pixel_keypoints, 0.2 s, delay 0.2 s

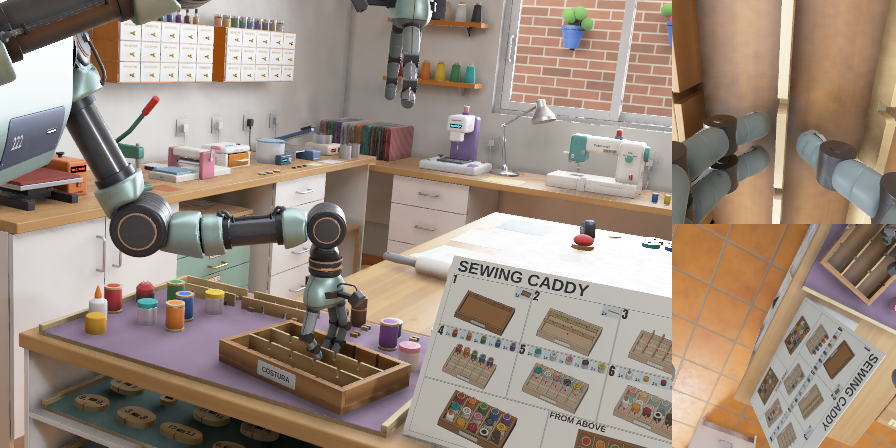R 91 -178 1147, -8 97 21, -1 -21 98, 126, tips 0 -75 146, 12 74 147, -12 74 147. L -23 228 1523, -3 97 26, -66 18 -73, 15, tips 0 16 145, 12 -16 146, -12 -16 146. Base. Camera 1436, 7 -97 -21

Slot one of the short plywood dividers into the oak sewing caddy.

R574169500571309500561299500 L488579498479678497494668500t500501500i500500501m500499500 B500500500
